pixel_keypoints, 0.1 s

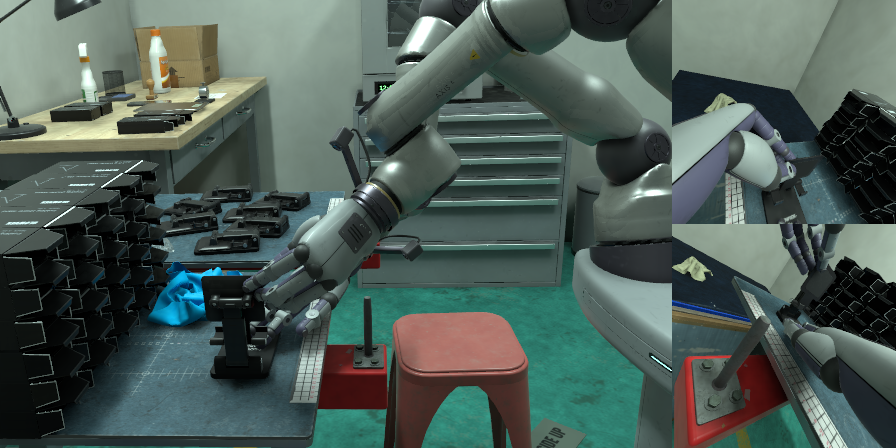R -34 178 942, -15 97 18, -75 1 -66, 34, tips 61 114 81, 33 158 106, 5 171 110, -22 160 106. L -91 71 766, -78 51 35, 15 -40 91, 0, tips 16 -41 137, 23 -56 138, 6 -55 135, -12 -53 134. Camera 1225, -4 -95 -32

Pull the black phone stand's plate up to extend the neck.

R487575503491687504470696515t500500501i499496504m500480519r500498502 L501496492423567492419580492t503477491i499517493m500502499r500500500
